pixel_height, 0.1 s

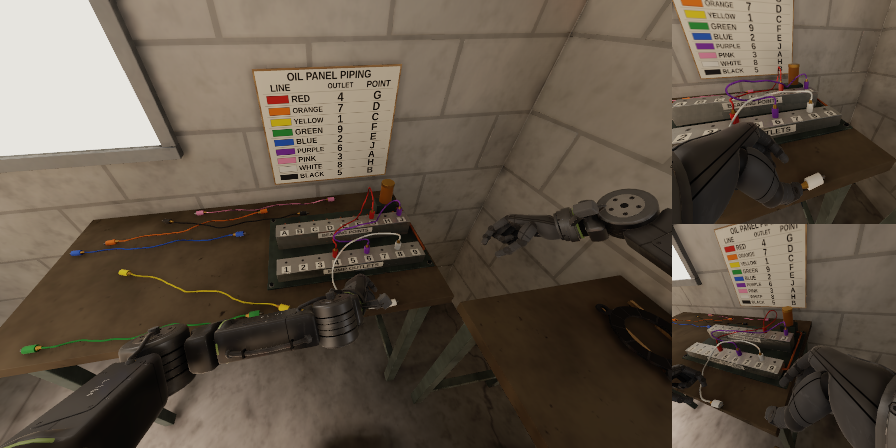R 344 395 362, -65 71 -25, -20 16 97, 17, tips 13 19 105, 13 60 105, 5 36 62, -8 34 56, -18 33 50. L 96 517 314, 62 77 14, 22 0 -98, 17, tips 13 -19 105, 13 -60 105, 5 -37 63, -9 -33 56, -18 -33 50. Base. Head 0 42. Camera 571, 0 67 74, 100 0 0

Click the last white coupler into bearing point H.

R492246177500500500499t500500500i500500500m500500500r500500500l500500499 L377297049500497501499t500500500i500500500m500500500r500500500l501500499 B500500500
